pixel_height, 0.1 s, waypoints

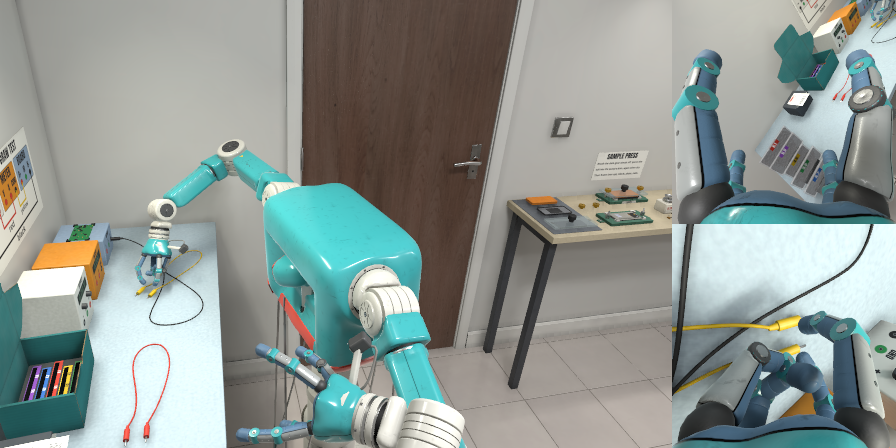R -511 879 1273, -7 86 -50, -86 -31 -41, 0, tips 0 18 95, 27 0 123, 0 26 123, 19 0 72. L -60 519 504, -88 15 45, 43 -13 89, 126, tips 0 73 123, 73 0 123, 0 -73 123, -73 0 123. Base. Camera 914, 2 46 89, 100 -4 0

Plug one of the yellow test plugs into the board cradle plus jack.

R154284022499499496501t500506492i500500500m500500500r498500507 L275390395 B500500500
